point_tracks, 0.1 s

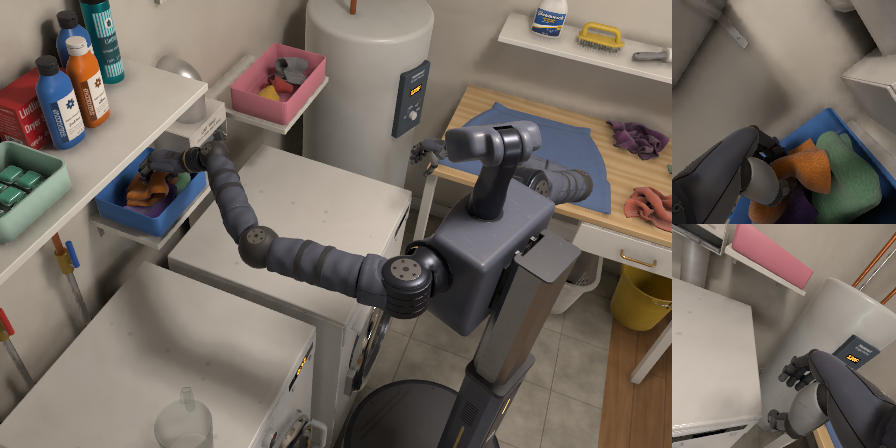R 268 -182 1947, -29 62 73, -57 -73 38, 42, tips 15 19 124, 21 75 125, 4 75 125, -13 76 122, -27 78 109. L -481 -122 1646, -49 57 66, 84 52 17, 17, tips 15 -31 125, 21 -62 125, 4 -62 125, -12 -62 121, -27 -63 109. Base. Camera 2224, 6 -70 -71
0: (435.0, 138.5, 1.859)
1: (425.5, 172.4, 1.935)
2: (413.4, 158.9, 1.958)
3: (0.015, 0.019, 0.124)
4: (0.021, 0.075, 0.125)
5: (0.004, 0.075, 0.125)
6: (-0.013, 0.076, 0.122)
7: (-0.027, 0.078, 0.109)
10: (169.7, 148.2, 1.567)
11: (161.7, 181.0, 1.649)
12: (149.5, 173.7, 1.643)
13: (0.015, -0.031, 0.125)
14: (0.021, -0.062, 0.125)
15: (0.004, -0.062, 0.125)
16: (-0.012, -0.062, 0.121)
17: (-0.027, -0.063, 0.109)
base: (0.000, 0.000, 0.000)

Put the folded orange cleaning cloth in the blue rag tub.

0: (435.0, 138.5, 1.859)
1: (425.6, 172.4, 1.935)
2: (413.4, 158.9, 1.959)
3: (0.015, 0.018, 0.124)
5: (0.004, 0.076, 0.125)
10: (169.7, 148.1, 1.567)
11: (163.5, 182.0, 1.649)
12: (149.2, 173.6, 1.643)
13: (0.016, -0.026, 0.125)
14: (0.021, -0.068, 0.125)
15: (0.004, -0.066, 0.125)
16: (-0.012, -0.066, 0.121)
17: (-0.027, -0.068, 0.109)
